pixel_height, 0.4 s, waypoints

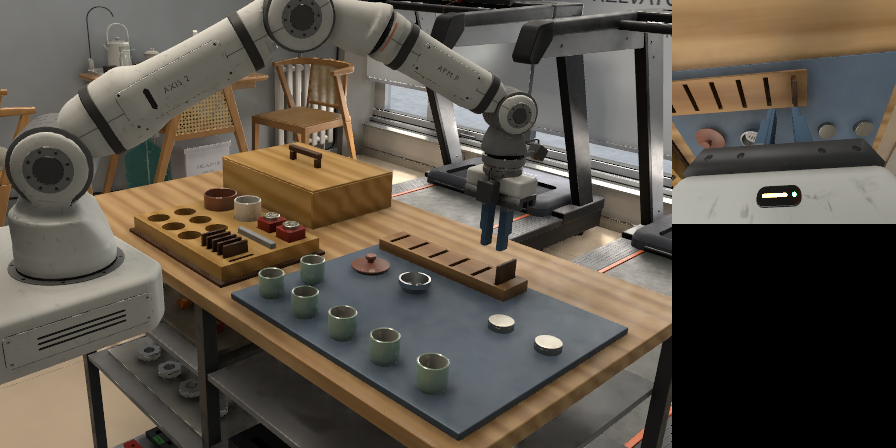R 279 448 1123, -1 100 0, 66 1 -75, 22. Base. Camera 554, 1 35 94, 100 -2 0

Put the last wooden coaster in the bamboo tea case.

R508248093500500499500
